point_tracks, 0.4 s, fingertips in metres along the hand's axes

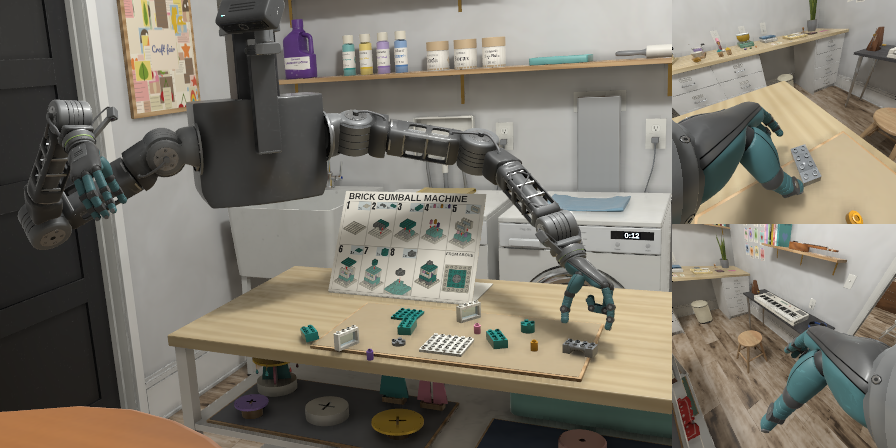R -439 -41 1512, 48 85 21, 6 21 -98, 96, tips 15 -12 123, 21 106 124, 4 106 125, -13 107 122. L 529 204 1598, -20 97 -14, -79 -8 61, 52, tips 15 -1 124, 15 -92 125, 6 -43 75, -10 -40 66. Base. Camera 645, -7 -97 -21
0: (81.7, 150.1, 1.487)
1: (121.0, 197.4, 1.569)
2: (108.1, 208.1, 1.456)
3 thumb: (0.015, -0.012, 0.123)
4 index: (0.021, 0.106, 0.124)
5 middle: (0.004, 0.106, 0.125)
6 ring: (-0.013, 0.107, 0.122)
10: (594.9, 264.2, 1.614)
11: (569.2, 317.2, 1.619)
12: (603.0, 322.5, 1.576)
13 thumb: (0.015, -0.001, 0.124)
14 index: (0.015, -0.092, 0.125)
15 middle: (0.006, -0.043, 0.075)
16 ring: (-0.010, -0.040, 0.066)
base: (0.000, 0.000, 0.000)

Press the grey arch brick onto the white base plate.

0: (81.7, 150.2, 1.487)
1: (121.0, 197.5, 1.569)
2: (108.1, 208.2, 1.456)
10: (589.7, 284.0, 1.604)
11: (564.1, 337.3, 1.609)
12: (598.0, 343.1, 1.566)
16 ring: (-0.010, -0.040, 0.067)
